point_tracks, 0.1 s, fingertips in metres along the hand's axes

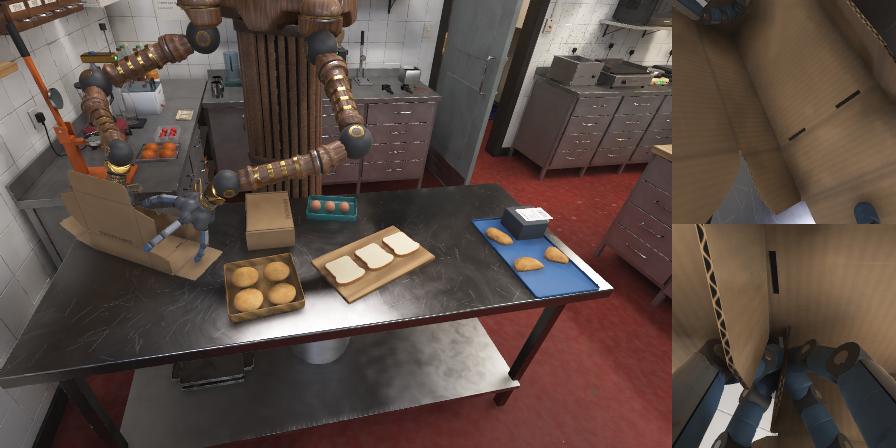R -797 24 1269, -30 92 25, 43 36 -83, 1, tips 0 -11 178, 10 2 177, -1 10 176, -11 -3 178. L -537 25 1187, -76 51 40, 21 -39 90, 195, tips 0 118 173, 119 0 173, 0 -119 173, -119 -1 173. Base. Camera 1723, 4 -81 -59
0: (112.0, 197.8, 1.239)
1: (107.5, 228.9, 1.278)
2: (106.9, 231.2, 1.260)
3 thumb: (0.000, -0.011, 0.178)
4 index: (0.010, 0.002, 0.177)
5 middle: (-0.001, 0.010, 0.176)
6 ring: (-0.011, -0.003, 0.178)
10: (193.3, 211.4, 1.139)
11: (189.7, 217.9, 1.283)
12: (149.2, 245.3, 1.091)
13 thumb: (0.000, 0.118, 0.173)
14 index: (0.119, 0.000, 0.173)
15 middle: (0.000, -0.119, 0.173)
16 ring: (-0.119, -0.001, 0.173)
base: (0.000, 0.000, 0.000)

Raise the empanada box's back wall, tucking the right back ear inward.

0: (112.0, 199.3, 1.241)
1: (107.8, 230.2, 1.281)
2: (107.3, 232.4, 1.264)
3 thumb: (0.000, 0.011, 0.163)
4 index: (-0.019, -0.006, 0.155)
5 middle: (-0.002, -0.019, 0.154)
6 ring: (0.022, 0.004, 0.153)
10: (191.8, 212.3, 1.144)
11: (187.4, 218.5, 1.287)
12: (146.7, 245.0, 1.093)
13 thumb: (0.000, 0.112, 0.178)
14 index: (0.113, 0.000, 0.177)
15 middle: (0.000, -0.114, 0.176)
16 ring: (-0.113, 0.000, 0.178)
